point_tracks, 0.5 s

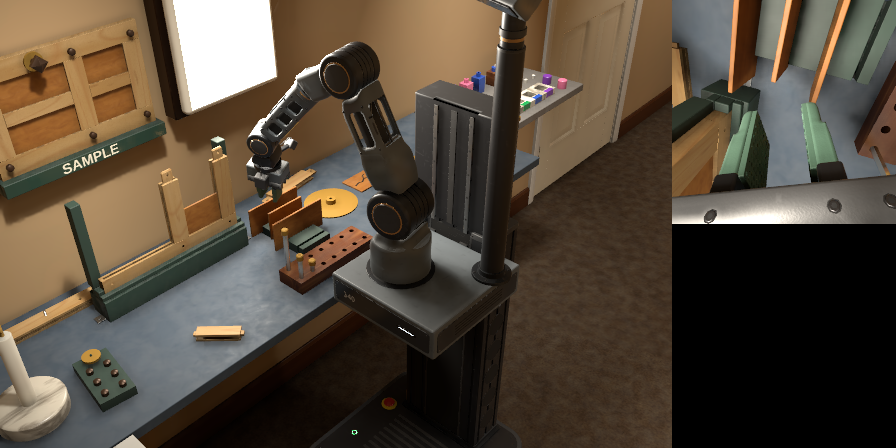R -170 -82 1876, 0 66 75, 92 29 -25, 30. Base. Camera 1964, -5 -83 -56
0: (266.1, 157.5, 1.786)
1: (260.7, 188.6, 1.882)
2: (278.0, 193.9, 1.870)
base: (0.000, 0.000, 0.000)

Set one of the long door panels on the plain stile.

0: (288.9, 145.3, 1.837)
1: (286.2, 181.4, 1.923)
2: (300.0, 187.6, 1.896)
